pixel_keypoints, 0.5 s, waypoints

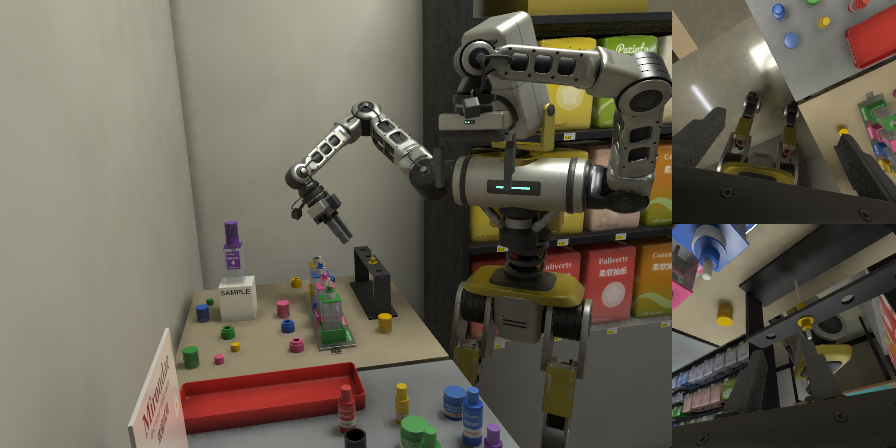R 27 34 1369, 62 79 5, 24 -24 94, 36. L 244 -75 900, 5 97 25, -86 -8 51, 110. Base. Camera 1395, -5 -97 -24

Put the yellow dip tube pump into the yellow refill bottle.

R499473508524529516525521516 L636334500 B500500500
